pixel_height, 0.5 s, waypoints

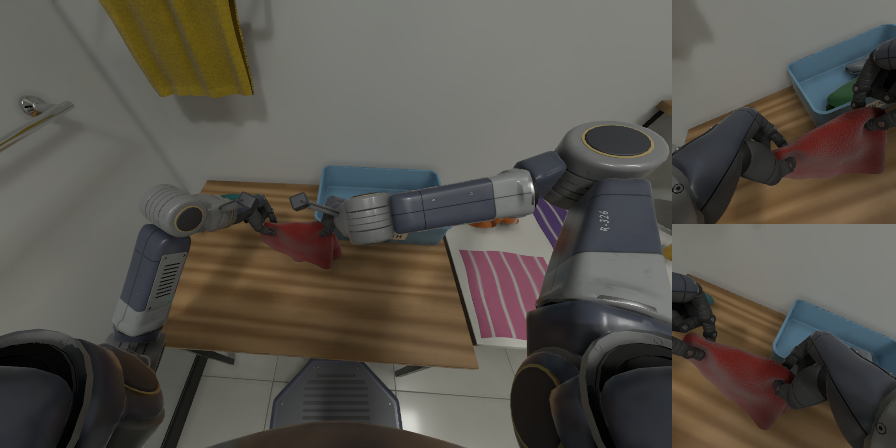R -30 445 329, -34 94 2, 6 0 100, 0, tips 15 37 123, 16 60 125, 7 45 63, -10 43 56, -22 42 51. L -159 451 337, 34 94 -2, -6 0 -100, 1, tips 15 -35 124, 16 -57 125, 6 -45 62, -10 -43 56, -22 -42 51. Base. Head 0 52. Camera 615, 0 79 61, 100 0 0

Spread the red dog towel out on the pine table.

R366232167497499500499t501508498i501490497m500500501r500500500l501499500 L314230162498501500499t501489497i502512496m500500500r500500500l500500500 B500500500
